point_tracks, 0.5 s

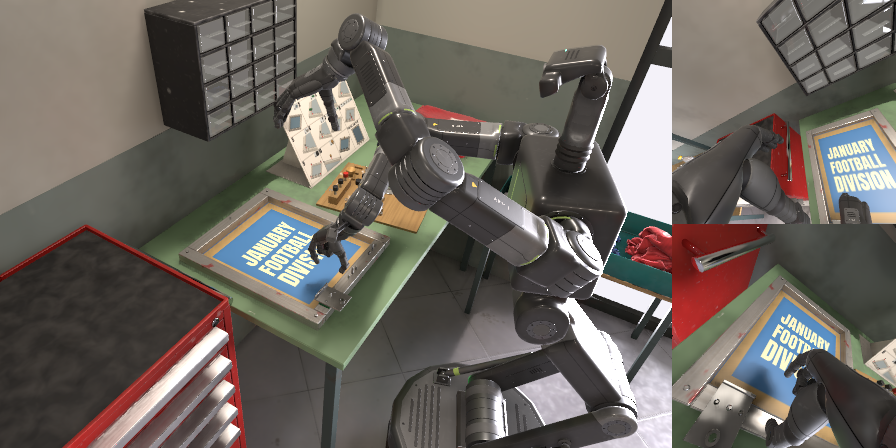R -18 106 1312, 7 85 53, -81 -26 52, 43, tips 15 7 121, 15 87 122, 6 43 74, -10 40 66, -21 39 60. L -59 -218 1088, -5 79 62, 98 15 -12, 96, tips 15 12 123, 21 -106 124, 4 -106 125, -13 -107 122, -28 -104 102. Base. Camera 975, 5 -79 -61
0: (324.4, 224.7, 1.249)
1: (338.1, 267.7, 1.295)
2: (318.5, 260.4, 1.328)
3: (0.015, 0.007, 0.121)
4: (0.015, 0.087, 0.122)
5: (0.006, 0.043, 0.074)
6: (-0.010, 0.040, 0.066)
7: (-0.021, 0.039, 0.060)
10: (308.3, 66.5, 1.014)
11: (334.1, 124.7, 1.081)
12: (281.3, 117.7, 1.095)
13: (0.015, 0.012, 0.123)
14: (0.021, -0.106, 0.124)
15: (0.004, -0.106, 0.125)
16: (-0.013, -0.107, 0.122)
17: (-0.028, -0.104, 0.102)
base: (0.000, 0.000, 0.000)

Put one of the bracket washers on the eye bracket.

0: (348.0, 192.9, 1.361)
1: (351.8, 232.5, 1.416)
2: (343.6, 227.6, 1.437)
3: (0.017, 0.028, 0.106)
4: (0.017, 0.066, 0.107)
10: (308.6, 66.2, 1.015)
11: (334.2, 124.3, 1.082)
12: (281.6, 117.3, 1.096)
